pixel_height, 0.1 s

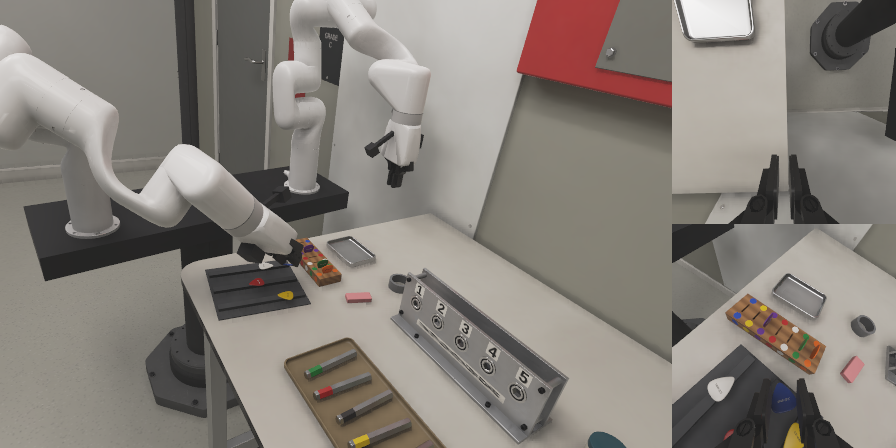R -48 462 730, 48 74 47, 85 -26 -46, 25. L 205 398 1062, 0 100 0, -51 0 86, 10. Camera 537, 5 46 88, 99 -11 0

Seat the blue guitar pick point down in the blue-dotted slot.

R289246080484489503492
